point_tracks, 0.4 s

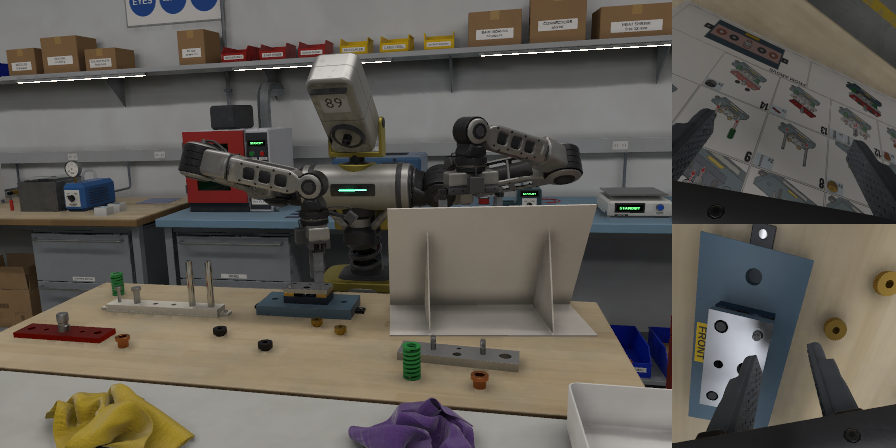R -44 118 1334, 4 98 19, 22 18 -96, 39. L 301 3 1297, 4 98 19, 99 -6 9, 110. Base. Camera 467, -4 -98 -19
0: (313.5, 223.0, 1.312)
1: (313.6, 270.9, 1.363)
2: (318.4, 277.6, 1.306)
10: (469.6, 170.6, 1.275)
11: (497.7, 222.5, 1.303)
12: (441.1, 226.0, 1.291)
base: (0.000, 0.000, 0.000)

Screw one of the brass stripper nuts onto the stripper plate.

0: (329.1, 244.8, 1.243)
1: (320.4, 296.3, 1.283)
2: (342.4, 300.5, 1.249)
10: (469.7, 170.7, 1.274)
11: (497.7, 222.6, 1.303)
12: (441.1, 226.0, 1.291)
